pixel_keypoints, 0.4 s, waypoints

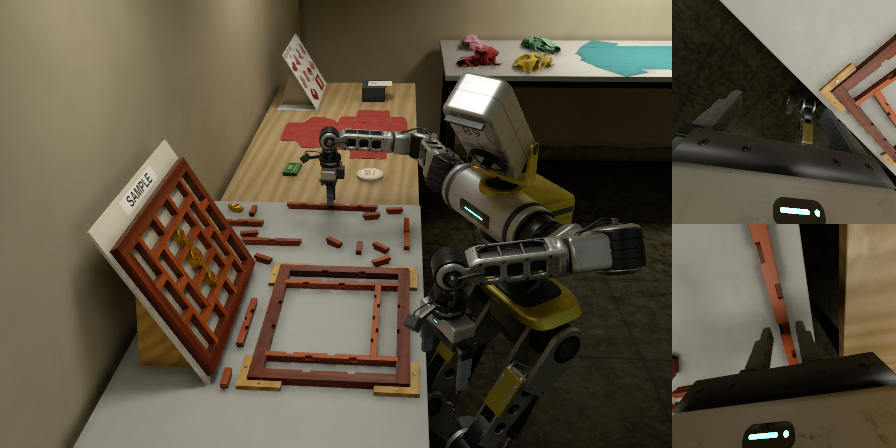R -15 -80 2224, 3 88 48, 12 -48 87, 32. L 201 260 1292, 2 88 48, -42 -43 80, 110. Base. Camera 1028, -2 -88 -48

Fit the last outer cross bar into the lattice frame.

R493419504493475504495464504 L610628500 B500500500
